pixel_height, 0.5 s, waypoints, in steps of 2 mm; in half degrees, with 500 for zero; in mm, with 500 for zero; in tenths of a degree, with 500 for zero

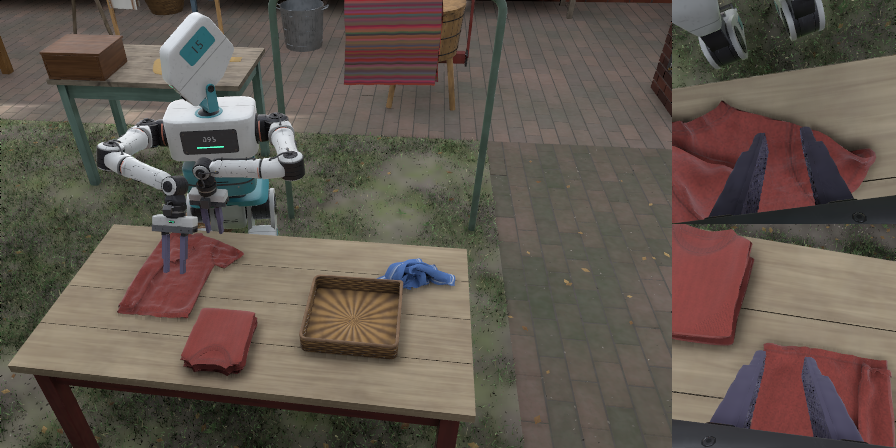R -534 1164 1329, -7 88 -48, -99 0 14, 41. L -478 1259 1653, 0 100 0, 99 0 -15, 37. Base. Camera 2106, -2 60 80, 100 3 0

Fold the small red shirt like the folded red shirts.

R174268471 L232227441500500500504 B500500500
